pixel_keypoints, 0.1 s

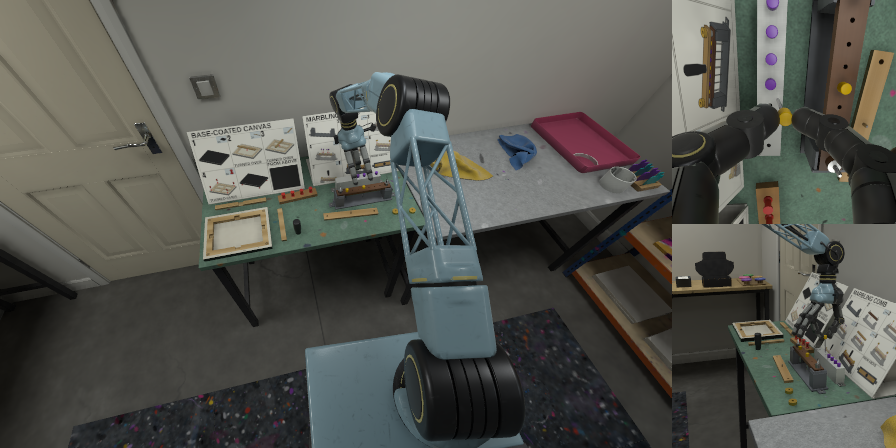R 82 -251 1204, 19 62 76, 22 73 -65, 9, tips 0 -16 176, 30 106 170, 0 16 178, -30 106 170. Camera 955, 0 -60 -80

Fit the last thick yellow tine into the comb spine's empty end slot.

R524373487528407484528411491t500503499i500502499m500495499r500502499
